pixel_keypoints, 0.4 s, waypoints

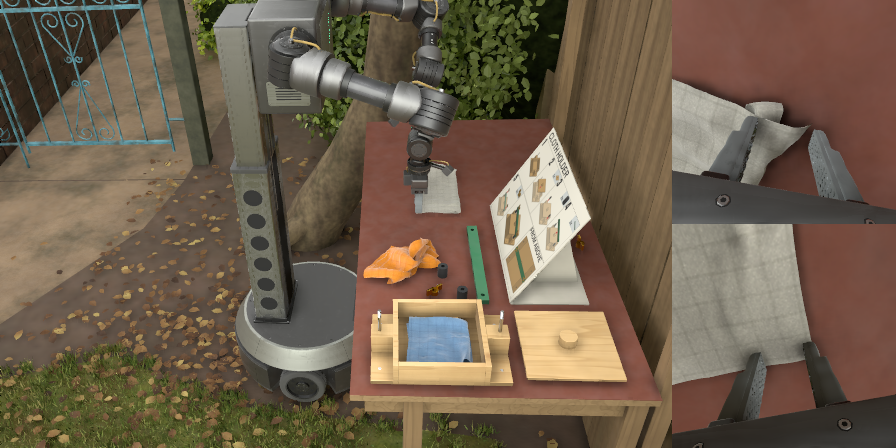R 247 -59 2001, 5 80 59, -7 60 -80, 36. L 269 -211 2173, 4 91 42, 8 -42 90, 49. Base. Camera 1968, -5 -80 -59

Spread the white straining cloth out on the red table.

R582420501580465498581476503 L581349500581398498581407502 B500500500
